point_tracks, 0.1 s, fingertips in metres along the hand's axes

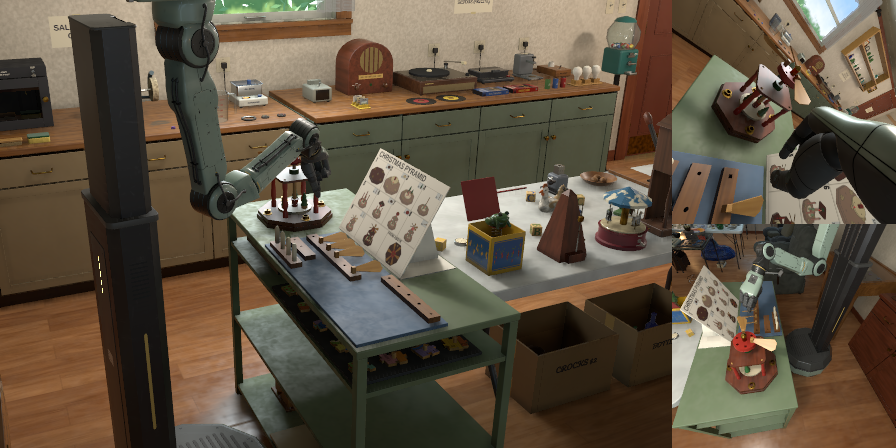R -57 -108 2323, 22 87 44, 2 -46 89, 11, tips 20 35 149, 21 77 150, 8 52 90, -13 48 80. Base. Camera 1772, 1 -92 -38
0: (307.7, 153.0, 2.270)
1: (316.4, 190.2, 2.309)
2: (316.8, 186.1, 2.337)
3 thumb: (0.020, 0.035, 0.149)
4 index: (0.021, 0.077, 0.150)
5 middle: (0.008, 0.052, 0.090)
6 ring: (-0.013, 0.048, 0.080)
base: (0.000, 0.000, 0.000)

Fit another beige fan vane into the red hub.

0: (309.2, 169.4, 2.266)
1: (318.5, 206.0, 2.308)
2: (317.3, 201.9, 2.335)
6 ring: (-0.013, 0.048, 0.079)
